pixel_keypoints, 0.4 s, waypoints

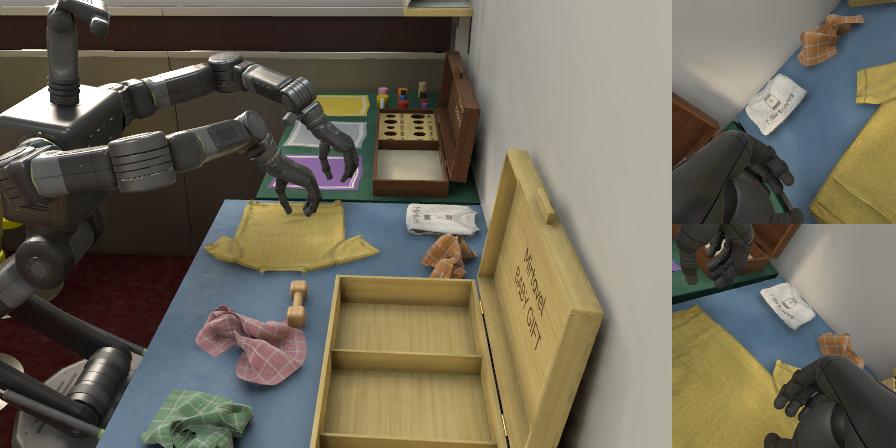R -87 -36 1481, 1 88 47, 99 -9 15, 24, tips 15 27 124, 21 66 126, 4 67 126, -13 67 122, -28 69 109. L 2 -123 1663, 1 88 47, -94 -15 30, 23, tips 15 -28 125, 21 -66 125, 4 -66 125, -12 -66 122, -28 -68 110. Base. Camera 1561, -1 -88 -47

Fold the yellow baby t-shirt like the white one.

R530433495521507497538506493t500500500i500500500m500499500r500500500l500500500 L501380504494444502510446505t500500500i500500500m500500500r500500500l500500500 B500500500
